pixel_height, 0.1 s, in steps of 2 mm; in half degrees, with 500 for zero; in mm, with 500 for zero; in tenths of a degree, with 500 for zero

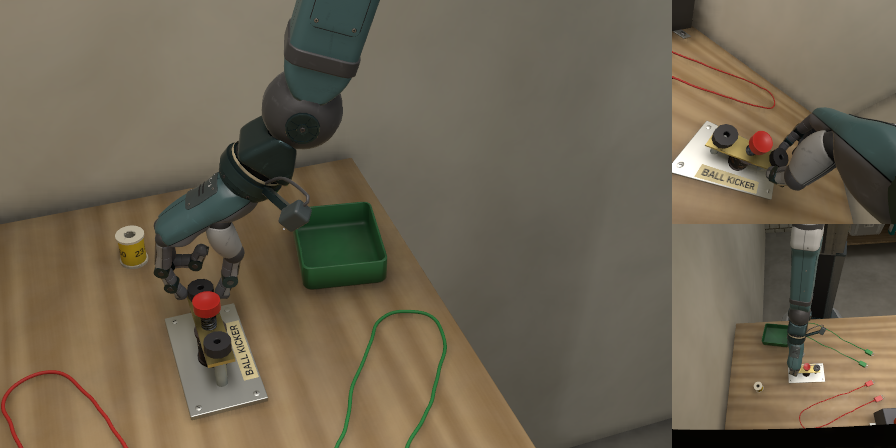R -147 637 720, 0 100 0, -100 0 -3, 16, tips 15 25 124, 15 68 125, 6 43 74. Base. Camera 1567, 0 61 79, 100 1 0

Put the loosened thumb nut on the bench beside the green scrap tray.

R200287465500500500495t500503500i500498500m500500500 B500500500
